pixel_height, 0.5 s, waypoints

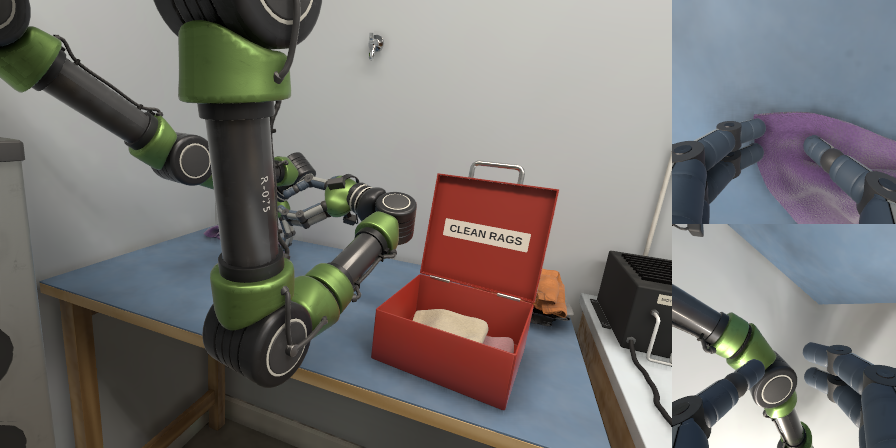R -87 177 827, -93 24 26, -4 65 -76, 32, tips 0 -25 145, 12 24 147, -12 24 146. L -153 370 1123, 2 100 -1, -94 3 34, 32, tips 0 25 146, 12 -24 146, -12 -24 147. Base. Camera 397, 2 25 97, 100 -7 0

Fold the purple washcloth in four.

R287202220500500500501t500500500i500500500m500500500 L273248016500498500499t500500500i500501500m500500500 B500500500
